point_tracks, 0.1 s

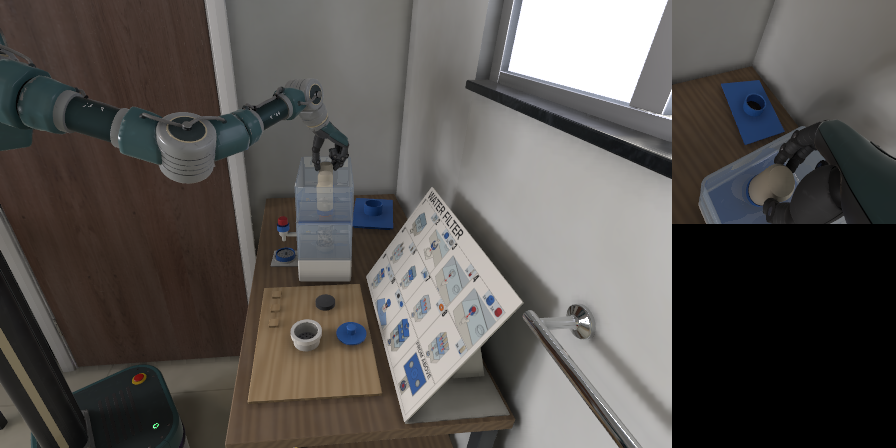R -27 -162 1038, -17 83 53, 84 -16 52, 35, tips 15 22 124, 24 72 125, 6 72 125, -10 40 65, -21 39 58. Base. Camera 628, 0 -87 -49
0: (332.3, 121.8, 0.974)
1: (316.6, 165.1, 1.023)
2: (333.7, 163.4, 1.052)
3: (0.015, 0.022, 0.124)
4: (0.024, 0.072, 0.125)
5: (0.006, 0.072, 0.125)
6: (-0.010, 0.040, 0.065)
7: (-0.021, 0.039, 0.058)
base: (0.000, 0.000, 0.000)

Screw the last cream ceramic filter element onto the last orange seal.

0: (331.0, 122.4, 0.968)
1: (318.1, 164.3, 1.031)
2: (331.9, 164.4, 1.042)
3: (0.015, 0.036, 0.122)
4: (0.023, 0.066, 0.124)
5: (0.006, 0.068, 0.124)
6: (-0.010, 0.040, 0.062)
7: (-0.020, 0.039, 0.056)
